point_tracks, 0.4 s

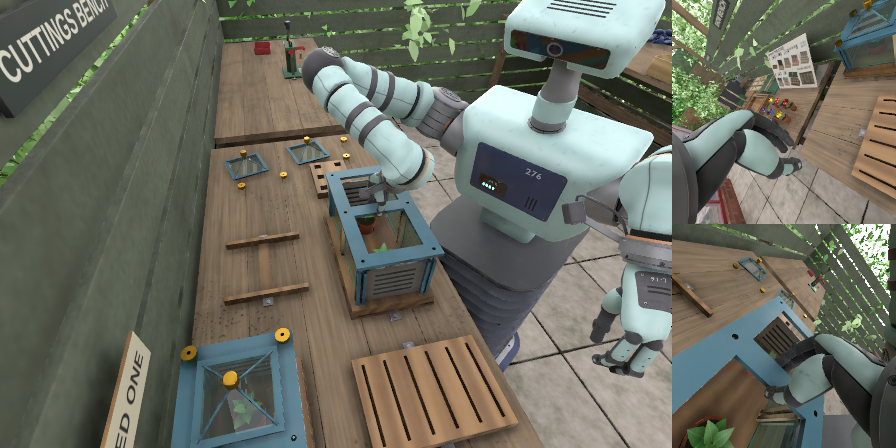R 94 -40 788, 0 73 69, -21 -67 71, 27, tips 12 19 104, 19 59 106, 5 59 105. L 325 150 414, 1 72 69, 23 -67 70, 17, tips 13 -24 105, 20 -54 105, 5 -54 105. Base. Camera 690, -1 -72 -69
0: (380.1, 161.6, 0.706)
1: (378.5, 212.2, 0.771)
2: (372.6, 199.3, 0.805)
3: (0.012, 0.019, 0.104)
4: (0.019, 0.059, 0.106)
5: (0.005, 0.059, 0.105)
10: (666.9, 287.8, 0.332)
11: (596.8, 332.6, 0.427)
12: (606.6, 360.8, 0.401)
13: (0.013, -0.024, 0.105)
14: (0.020, -0.054, 0.105)
15: (0.005, -0.054, 0.105)
base: (0.000, 0.000, 0.000)

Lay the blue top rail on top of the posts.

0: (380.1, 162.1, 0.706)
1: (377.4, 210.3, 0.778)
2: (373.4, 201.3, 0.801)
3: (0.014, 0.035, 0.100)
4: (0.019, 0.049, 0.103)
5: (0.005, 0.051, 0.102)
10: (667.0, 287.2, 0.332)
11: (597.0, 332.2, 0.427)
12: (606.8, 360.3, 0.401)
13: (0.013, -0.025, 0.105)
